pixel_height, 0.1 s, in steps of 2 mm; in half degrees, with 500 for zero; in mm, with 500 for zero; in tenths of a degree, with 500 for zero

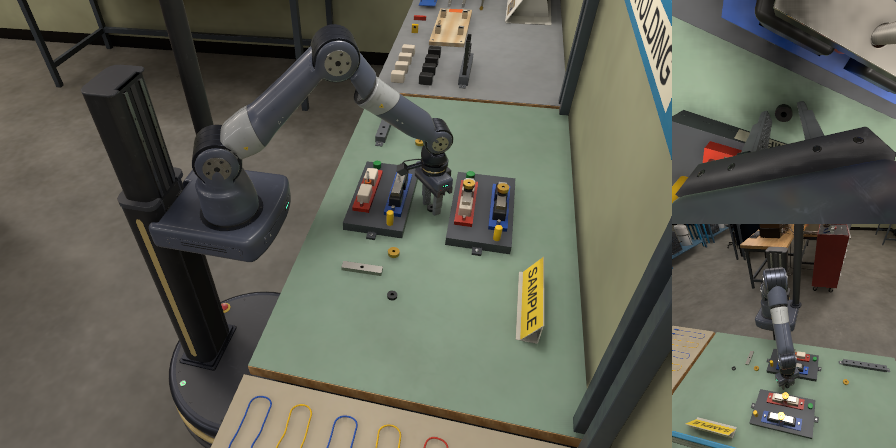R 205 962 1109, 1 100 -1, -42 1 91, 40. Base. Camera 1816, -4 67 74, 100 6 0

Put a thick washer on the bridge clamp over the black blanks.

R431204427501500500474 B500500500
